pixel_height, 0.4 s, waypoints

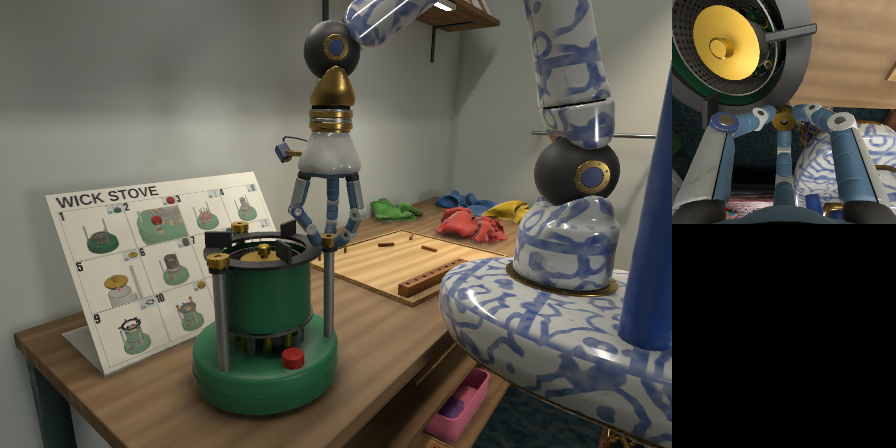R -9 170 584, -1 100 -1, 91 1 40, 21, tips 0 -19 146, 17 9 146, -16 10 146. Base. Camera 394, 0 25 97, 100 -1 0

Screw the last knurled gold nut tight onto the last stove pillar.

R328235224500456500503t500498500i501500500m498501500 B500500500
